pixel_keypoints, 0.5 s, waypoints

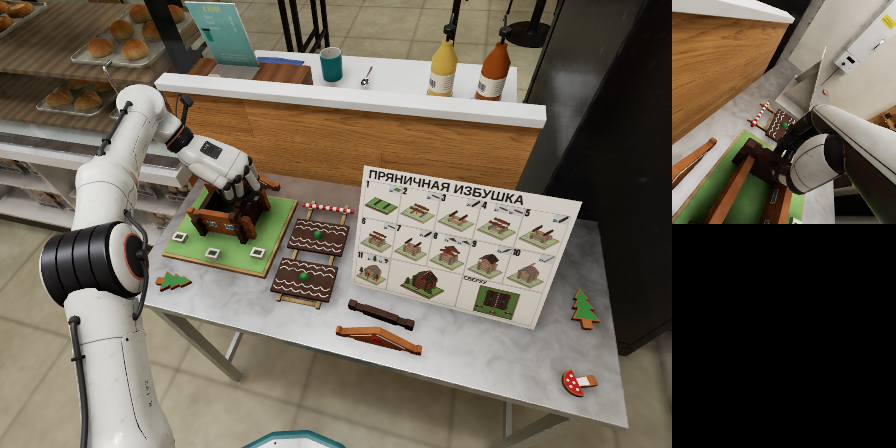R -239 -77 962, 9 59 80, 96 16 -23, 11, tips 21 50 176, 34 82 178, 9 83 177, -14 61 80, -31 59 72. Base. Camera 837, -9 -60 -80

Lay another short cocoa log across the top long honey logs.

R393411519405461515412462517t501508498i499495499m499496498r500500500l501499500 B500500500
